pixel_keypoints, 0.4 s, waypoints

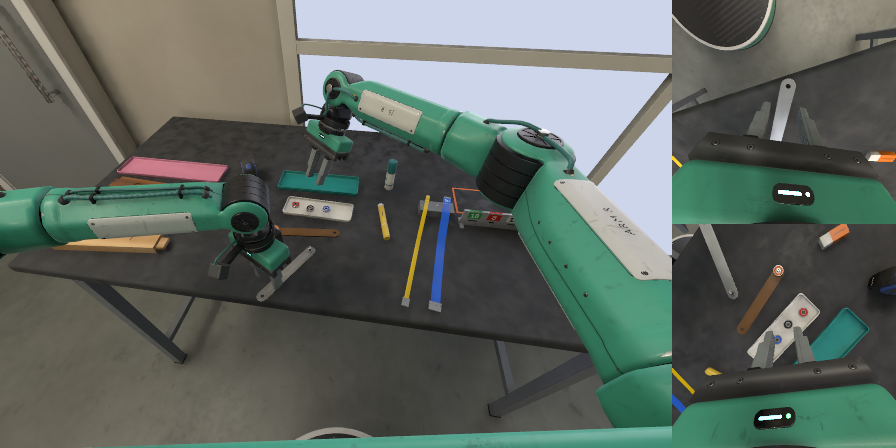R -51 -119 716, -33 77 54, -66 -60 45, 28. L -141 110 600, -1 68 74, -80 -44 40, 40. Camera 564, 0 -68 -73

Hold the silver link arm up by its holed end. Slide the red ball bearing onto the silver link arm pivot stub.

R476385566460452552454435560 L422525510423567509442590508
